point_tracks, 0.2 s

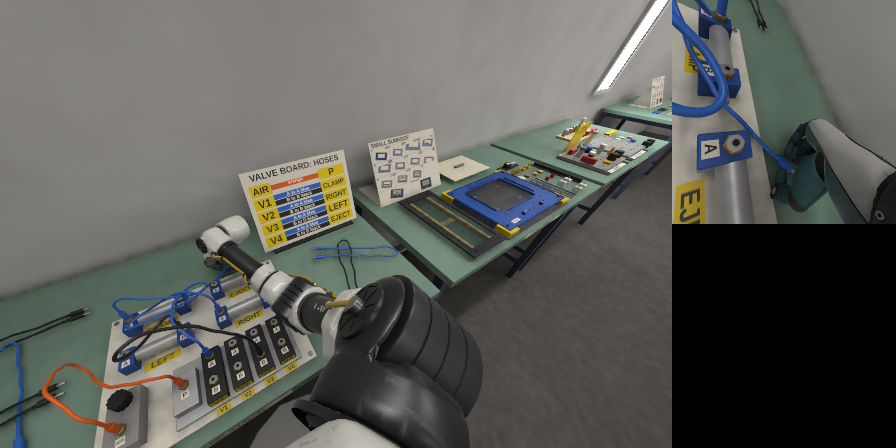R -389 164 801, 7 75 66, -98 -9 20, 12, tips 17 28 106, 17 67 108, 6 43 74, -10 40 66, -21 39 59. Base. Head -64 40. Camera 662, 1 -76 -65
0: (209.0, 246.7, 0.721)
1: (227.8, 270.5, 0.797)
2: (219.7, 269.3, 0.804)
3: (0.017, 0.028, 0.106)
4: (0.017, 0.067, 0.108)
5: (0.006, 0.043, 0.074)
6: (-0.010, 0.040, 0.066)
7: (-0.021, 0.039, 0.059)
base: (0.000, 0.000, 0.000)
head: (-1.125, 0.706)

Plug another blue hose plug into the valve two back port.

0: (209.2, 248.0, 0.724)
1: (228.0, 271.6, 0.800)
2: (220.0, 270.4, 0.806)
4: (0.017, 0.067, 0.107)
5: (0.006, 0.043, 0.073)
